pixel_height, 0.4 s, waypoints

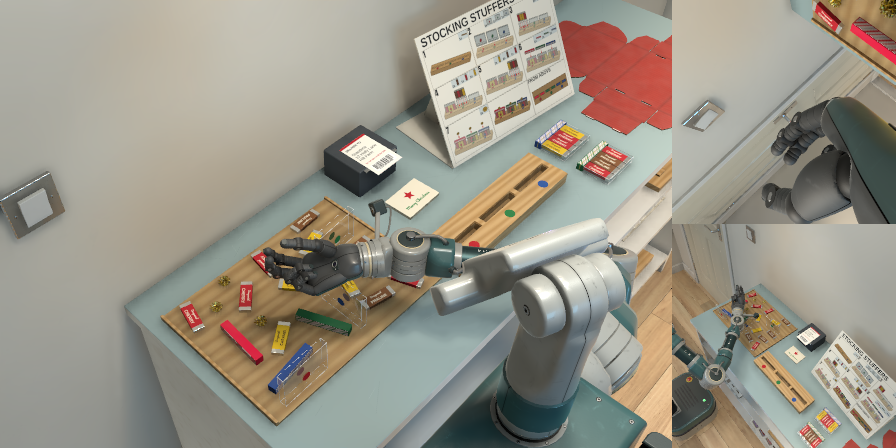R -107 917 808, -72 -64 -26, -67 74 3, 26, tips 15 26 125, 24 68 125, 6 67 125, -10 40 67, -21 39 60. Base. Camera 1149, -1 73 69, 100 2 0

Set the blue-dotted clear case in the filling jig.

R289220232426534503501t500500500i500500500m500500500r499500500l501500500
